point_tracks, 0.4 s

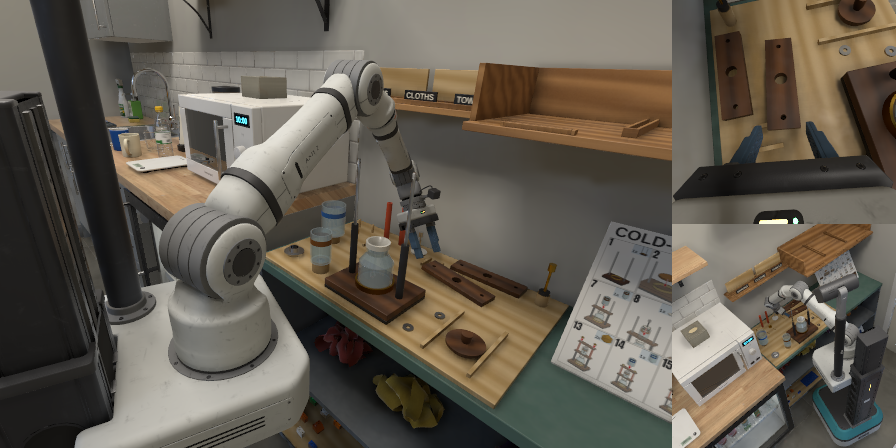R 254 74 988, 28 96 -5, -81 21 -56, 61. Base. Camera 520, 4 -92 -40
0: (414.2, 208.4, 0.994)
1: (436.2, 246.3, 1.011)
2: (416.7, 253.7, 0.965)
base: (0.000, 0.000, 0.000)

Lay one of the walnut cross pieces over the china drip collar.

0: (414.6, 210.0, 0.994)
1: (436.6, 247.9, 1.011)
2: (417.2, 255.4, 0.966)
base: (0.000, 0.000, 0.001)
